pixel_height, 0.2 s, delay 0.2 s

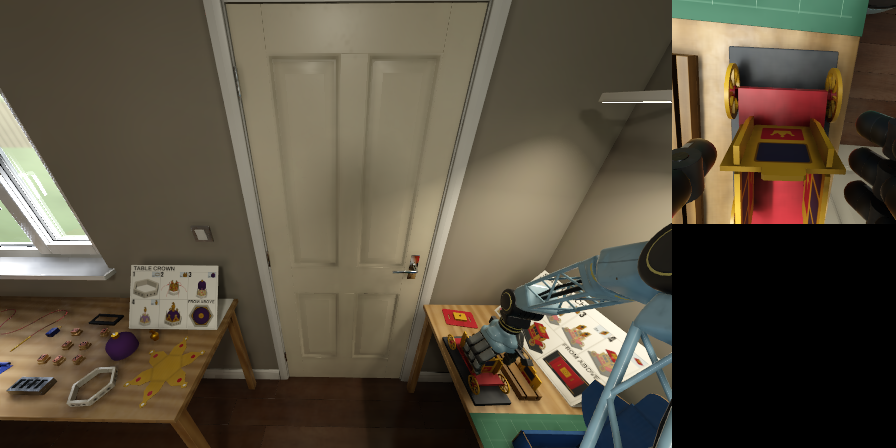R 552 807 479, -2 100 -1, -100 -2 -2, 101, tips 0 -64 176, 30 61 178, 0 61 178, -30 61 178. Base. Camera 941, 0 47 88, 100 0 0

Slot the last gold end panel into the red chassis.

R493353171500504500501t500500500i500500500m500500500r500500500 B500500500
